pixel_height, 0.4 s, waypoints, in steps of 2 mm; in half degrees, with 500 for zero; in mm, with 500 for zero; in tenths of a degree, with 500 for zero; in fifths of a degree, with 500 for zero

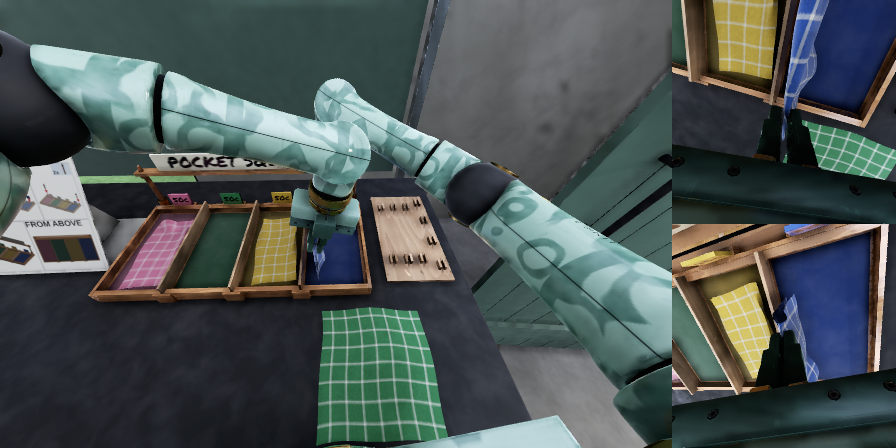R -46 362 446, -22 98 0, 98 22 2, 2. L -42 365 280, -23 97 0, 97 23 0, 8. Base. Head -8 47. Camera 1316, 0 73 68, 100 0 0

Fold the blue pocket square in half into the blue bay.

R313194465500499511498 L311245464500499511499 B500500500 E500500
